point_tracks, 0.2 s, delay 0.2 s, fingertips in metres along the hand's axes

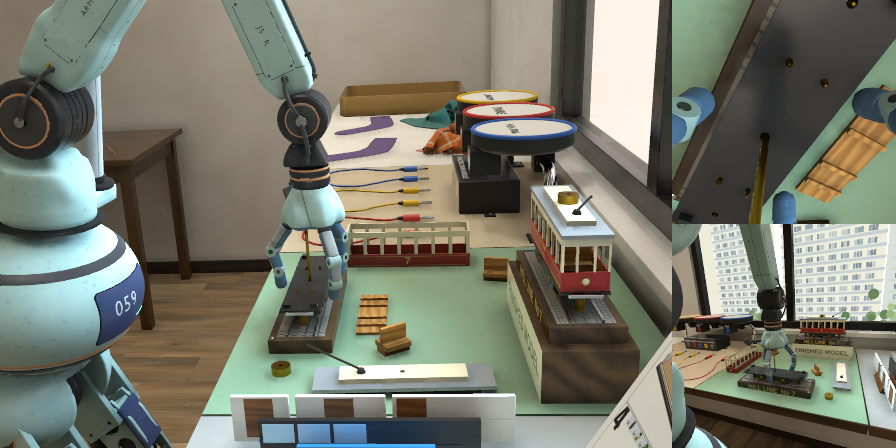R -28 84 1145, 7 95 29, 99 -4 -11, 96, tips 0 -57 147, 48 28 146, -48 28 146. Base. Camera 478, -6 -95 -30
0: (311.1, 202.8, 1.110)
1: (279.8, 278.8, 1.152)
2: (354.7, 276.5, 1.139)
3 thumb: (0.000, -0.057, 0.147)
4 index: (0.048, 0.028, 0.146)
5 middle: (-0.048, 0.028, 0.146)
base: (0.000, 0.000, 0.000)

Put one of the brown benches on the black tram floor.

0: (310.4, 192.0, 1.105)
1: (282.0, 268.7, 1.146)
2: (351.3, 266.5, 1.135)
3 thumb: (0.000, -0.050, 0.147)
4 index: (0.043, 0.025, 0.146)
5 middle: (-0.042, 0.025, 0.146)
